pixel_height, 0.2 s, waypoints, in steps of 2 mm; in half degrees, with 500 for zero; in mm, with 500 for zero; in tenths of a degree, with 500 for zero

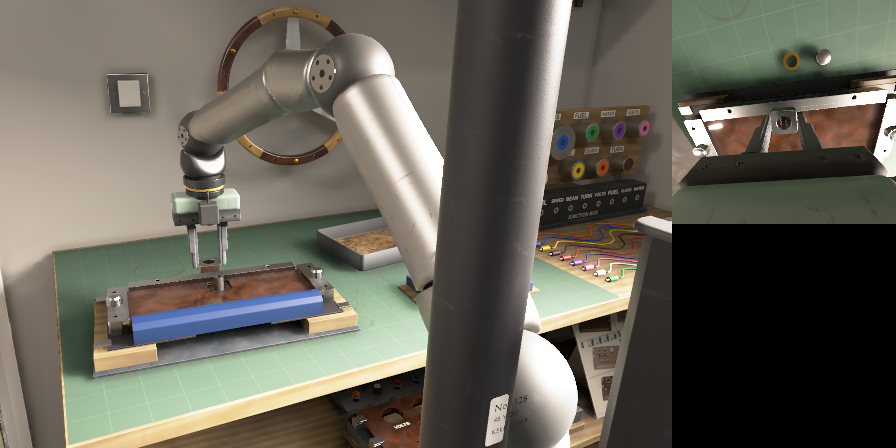R -218 389 928, 0 100 0, 94 0 34, 37. Base. Camera 1333, 1 32 95, 100 -2 0

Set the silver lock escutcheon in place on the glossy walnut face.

R214259474500497500490 B500500500
